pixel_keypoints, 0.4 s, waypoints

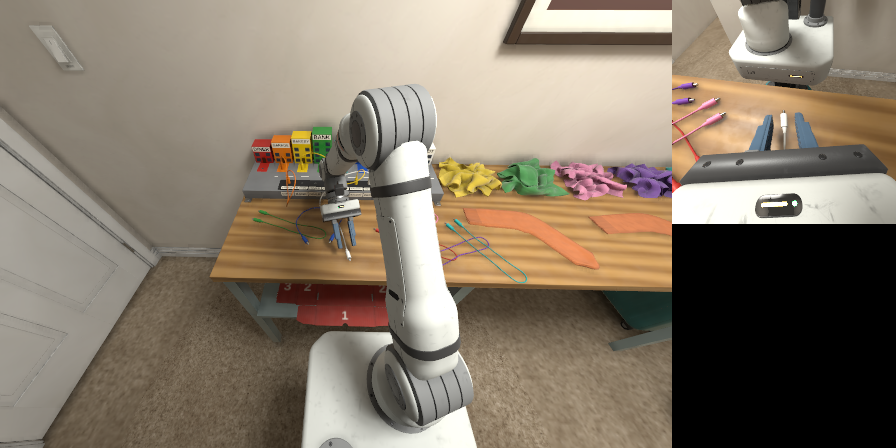R 31 56 660, 19 98 -4, -97 18 -15, 31. Base. Camera 578, 0 -65 -76

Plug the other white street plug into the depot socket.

R503480518 B500500500
